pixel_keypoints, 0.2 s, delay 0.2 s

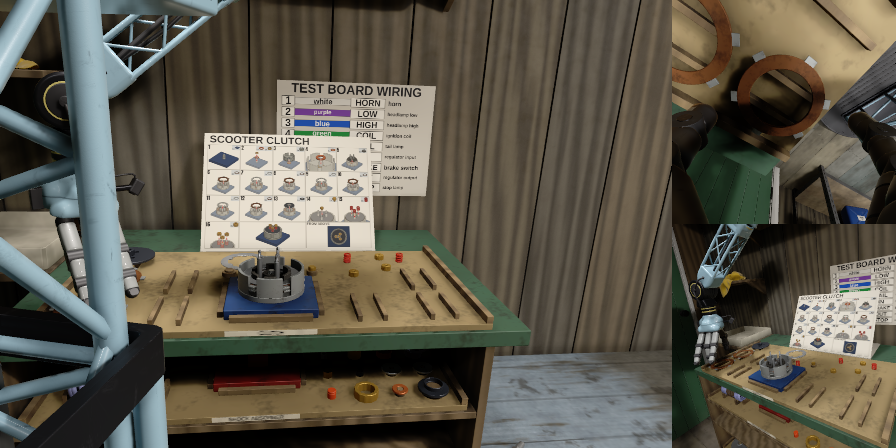R -404 83 806, -4 96 28, 65 24 -73, 126, tips 0 -76 176, 30 123 158, 0 73 178, -30 124 157. Camera 405, 4 -96 -28

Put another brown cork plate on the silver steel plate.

R244473501239559503266603499t500500500i500501499m500500500r500500500
